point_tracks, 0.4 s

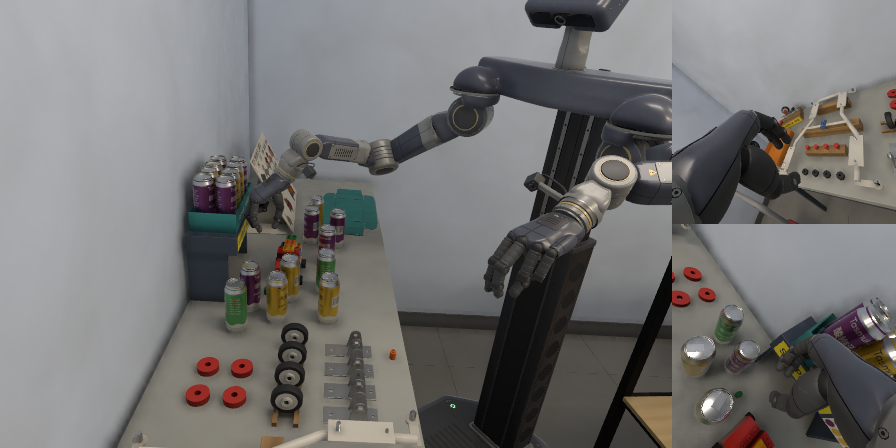R -185 3 1250, -5 90 43, -91 13 -39, 28, tips 15 25 125, 24 68 125, 6 68 125, -10 40 66, -22 40 59. L 262 98 727, -37 91 19, 75 17 63, 41, tips 15 -19 124, 24 -75 126, 7 -75 126, -10 -40 66, -21 -39 60. Base. Camera 1568, 6 -91 -42
0: (264.6, 181.7, 1.199)
1: (274.0, 223.1, 1.259)
2: (256.6, 225.5, 1.241)
3: (0.015, 0.025, 0.125)
4: (0.024, 0.068, 0.125)
5: (0.006, 0.068, 0.125)
6: (-0.010, 0.040, 0.066)
7: (-0.022, 0.040, 0.059)
10: (540.0, 215.7, 0.704)
11: (515.1, 288.3, 0.746)
12: (494.2, 285.0, 0.707)
13: (0.015, -0.019, 0.124)
14: (0.024, -0.075, 0.126)
15: (0.007, -0.075, 0.126)
16: (-0.010, -0.040, 0.066)
17: (-0.021, -0.039, 0.060)
base: (0.000, 0.000, 0.000)

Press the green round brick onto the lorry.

0: (264.9, 205.4, 1.225)
1: (274.0, 244.8, 1.286)
2: (257.1, 247.6, 1.266)
3: (0.015, 0.026, 0.124)
4: (0.024, 0.068, 0.126)
6: (-0.010, 0.041, 0.066)
7: (-0.022, 0.040, 0.060)
10: (540.1, 215.5, 0.704)
11: (515.3, 288.1, 0.747)
12: (494.2, 284.7, 0.707)
13: (0.015, -0.018, 0.124)
15: (0.006, -0.075, 0.126)
17: (-0.021, -0.039, 0.059)
